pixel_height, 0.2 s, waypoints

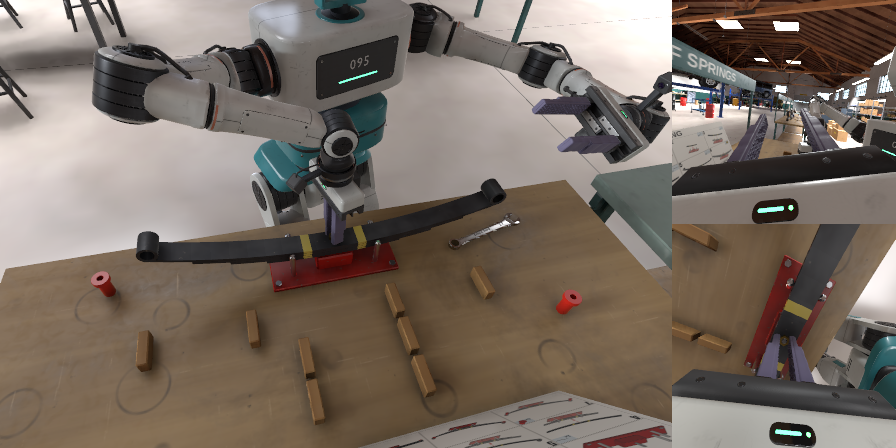R 16 654 545, 1 100 2, -48 -1 87, 16. L 344 351 515, -88 -25 -41, -34 -27 90, 62. Base. Camera 743, 2 75 66, 100 -3 0

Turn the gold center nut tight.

R332235089498501501484 L555125392500500500500 B500500500
